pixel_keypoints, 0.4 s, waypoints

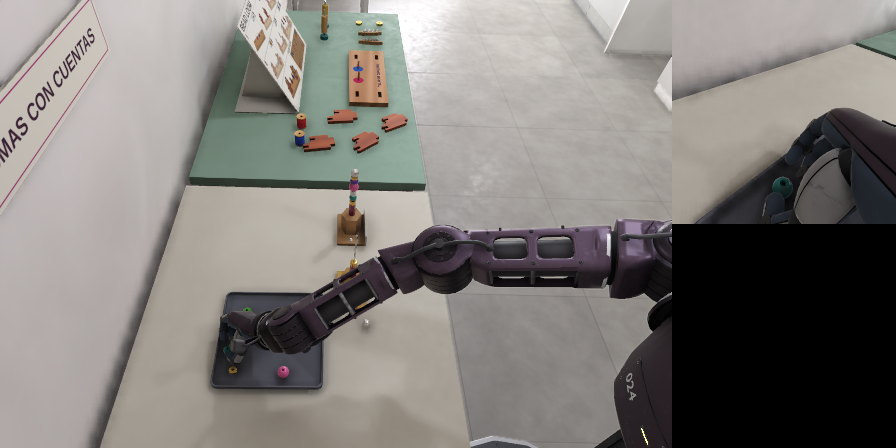R -208 235 878, -49 75 44, -44 -65 62, 18, tips 14 18 90, 14 61 92, 5 37 62, -8 33 55, -18 33 50. Base. Camera 832, 3 -67 -74

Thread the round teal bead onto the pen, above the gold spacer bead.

R415624511393700508386673512t500500500i500500500m500500500r500500500l500500500
